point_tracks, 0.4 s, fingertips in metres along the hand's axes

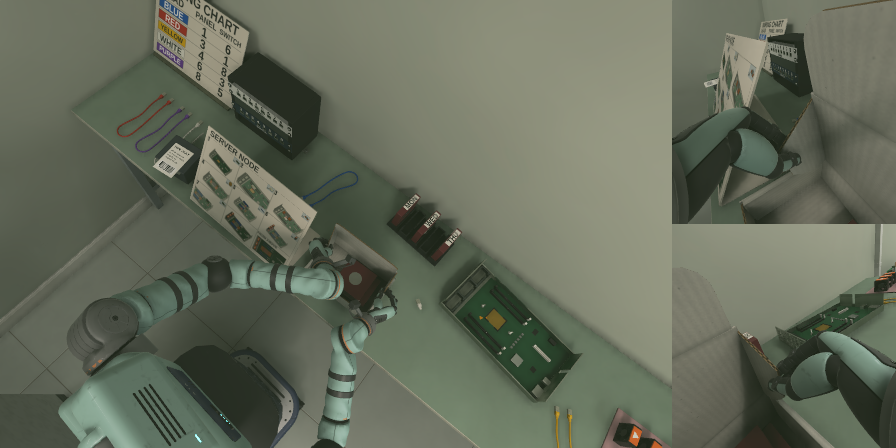R 142 195 1173, 9 -62 78, 98 19 4, 0, tips 14 34 105, 17 45 106, 4 44 104. L -23 64 1206, 36 -7 93, 70 68 -22, 0, tips 16 -34 104, 18 -45 105, 3 -41 103. Base. Camera 2149, 10 -39 -92
0: (384.3, 324.3, 1.079)
1: (380.8, 289.8, 1.172)
2: (387.6, 291.1, 1.173)
3 thumb: (0.014, 0.034, 0.105)
4 index: (0.017, 0.045, 0.106)
5 middle: (0.004, 0.044, 0.104)
10: (310.4, 249.8, 1.094)
11: (329.5, 246.8, 1.204)
12: (324.8, 242.2, 1.208)
13 thumb: (0.016, -0.034, 0.104)
14 index: (0.018, -0.045, 0.105)
15 middle: (0.003, -0.041, 0.103)
base: (0.000, 0.000, 0.000)

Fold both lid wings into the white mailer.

0: (378.3, 331.2, 1.097)
1: (374.7, 296.8, 1.191)
2: (381.4, 298.0, 1.192)
3 thumb: (0.016, 0.058, 0.093)
4 index: (0.017, 0.029, 0.098)
5 middle: (0.004, 0.040, 0.102)
10: (297.2, 266.4, 1.129)
11: (323.9, 254.6, 1.222)
12: (319.3, 250.0, 1.227)
13 thumb: (0.013, -0.053, 0.095)
14 index: (0.016, -0.027, 0.096)
15 middle: (0.003, -0.040, 0.103)
